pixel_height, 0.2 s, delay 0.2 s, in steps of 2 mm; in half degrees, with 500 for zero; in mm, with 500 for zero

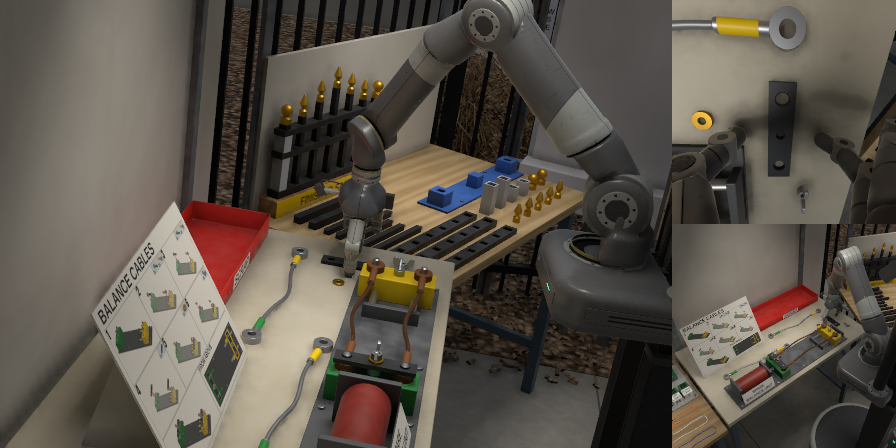R 155 885 2025, 1 100 5, 16 -5 99, 83, tips 0 -59 177, 30 119 162, 0 47 178, -30 125 157. Camera 1751, 5 38 93, 99 -13 0

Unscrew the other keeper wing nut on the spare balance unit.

R357241457502500499495t500508499i500502498m500500500r500500500
